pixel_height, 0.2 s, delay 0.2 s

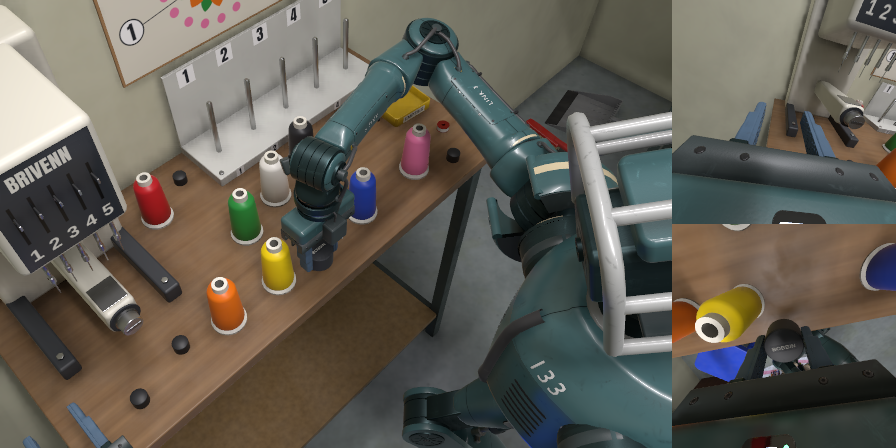R -30 829 579, -2 100 0, 70 1 71, 46. L -345 759 268, -70 0 71, 71 0 70, 48. Base. Camera 901, 0 79 61, 100 0 0

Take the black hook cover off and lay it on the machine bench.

R318234032500500499487 L110389133500500500500 B500500500
